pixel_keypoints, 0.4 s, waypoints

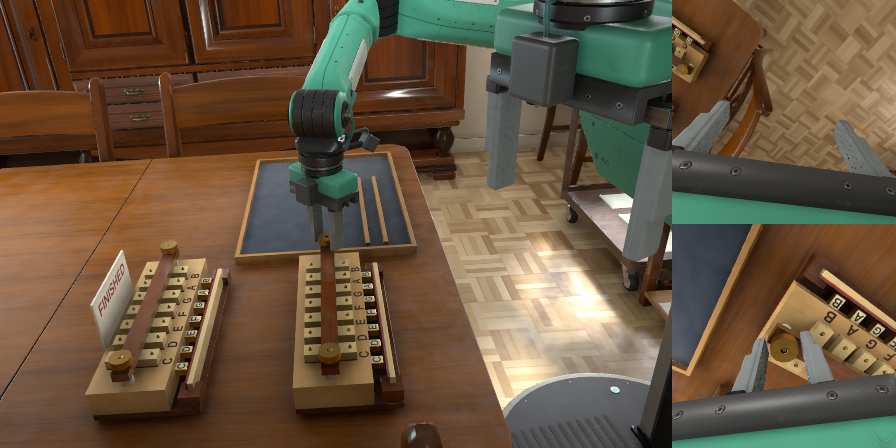R -15 22 971, 5 88 47, 70 31 -65, 35. L 154 -16 403, 6 87 48, 48 40 -78, 110. Base. Camera 576, -6 -88 -48

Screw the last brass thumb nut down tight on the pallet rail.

R485418500485516489494522512 L750188501809524499659417501 B499501500
